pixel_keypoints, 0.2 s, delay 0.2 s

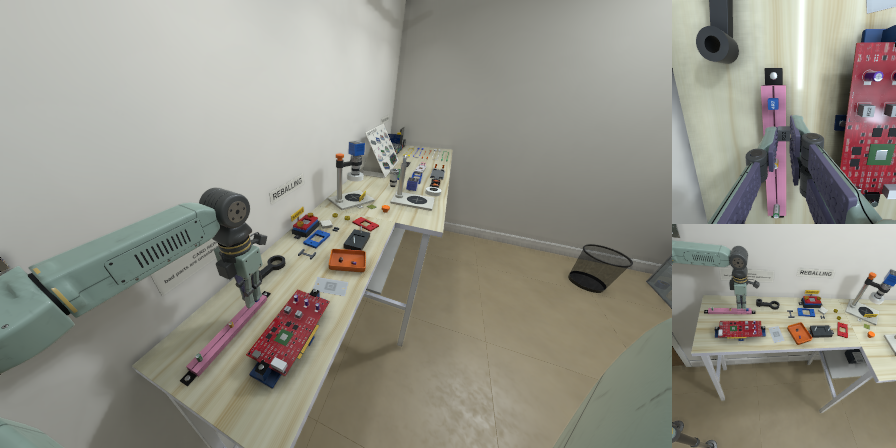R -216 178 580, 0 85 52, 90 22 -36, 12. Base. Camera 521, 0 -86 -52

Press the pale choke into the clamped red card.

R437552438440608441447612448
